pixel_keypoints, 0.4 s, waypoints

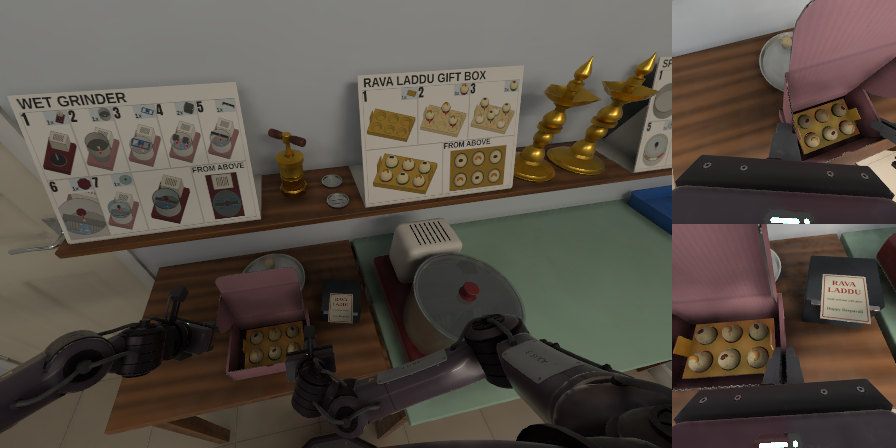R -70 327 701, -12 4 99, 98 -13 12, 6. L -302 250 635, 12 20 97, 97 16 -15, 0. Base. Head -9 46. Camera 1601, 0 -69 -72

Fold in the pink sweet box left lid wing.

R474712500470680500476677499 L374664528402639529395638526 B500500500
